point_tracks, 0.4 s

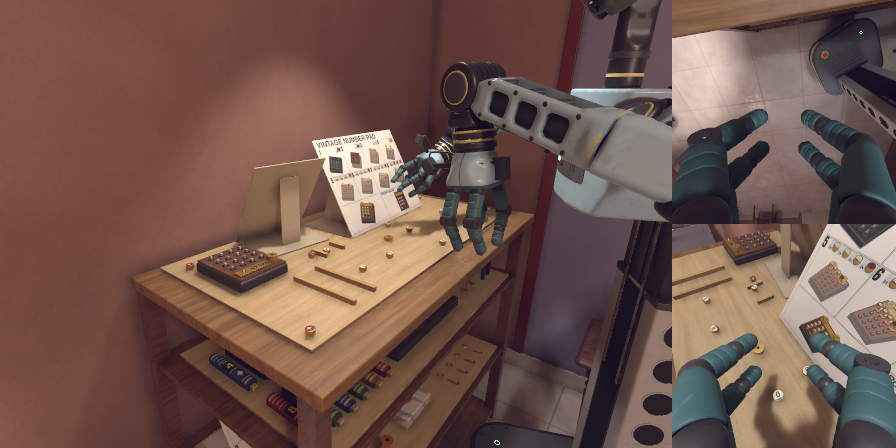R 196 -110 1141, -75 66 -5, -34 -31 89, 48, tips 19 -32 131, 19 32 131, -19 32 131, -19 -31 131. L 214 24 597, 10 97 21, 75 -22 63, 30, tips 18 23 131, 19 -23 131, -19 -23 131, -19 23 131. Base. Camera 418, 0 -95 -33
0: (433.3, 157.9, 1.147)
1: (408.7, 187.7, 1.111)
2: (397.1, 182.4, 1.172)
3: (0.019, -0.032, 0.131)
4: (0.019, 0.032, 0.131)
5: (-0.019, 0.032, 0.131)
6: (-0.019, -0.031, 0.131)
10: (474.1, 158.7, 0.571)
11: (484.7, 234.7, 0.612)
12: (467.4, 242.7, 0.581)
13: (0.018, 0.023, 0.131)
14: (0.019, -0.023, 0.131)
15: (-0.019, -0.023, 0.131)
16: (-0.019, 0.023, 0.131)
base: (0.000, 0.000, 0.000)

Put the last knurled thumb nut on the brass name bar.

0: (433.3, 157.9, 1.147)
1: (408.7, 187.7, 1.110)
2: (397.2, 182.4, 1.171)
6: (-0.019, -0.032, 0.131)
10: (474.4, 158.7, 0.571)
11: (485.0, 234.8, 0.612)
12: (467.7, 242.7, 0.580)
15: (-0.019, -0.022, 0.131)
base: (0.013, 0.040, -0.240)
